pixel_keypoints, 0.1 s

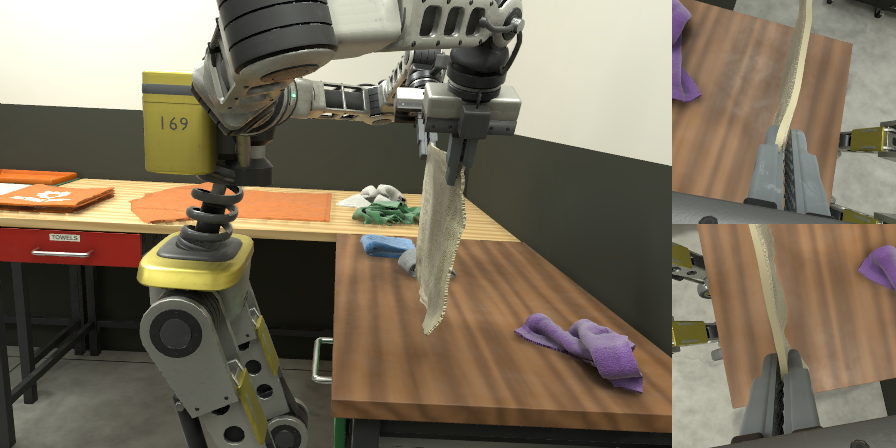R 163 -66 737, -3 80 60, 100 4 0, 3. L 162 -127 960, -3 92 -39, -100 -4 -3, 4. Base. Camera 1184, 5 -97 -22

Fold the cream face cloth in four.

R636292501612419497626419497 L585311502580394502597395502 B500500500
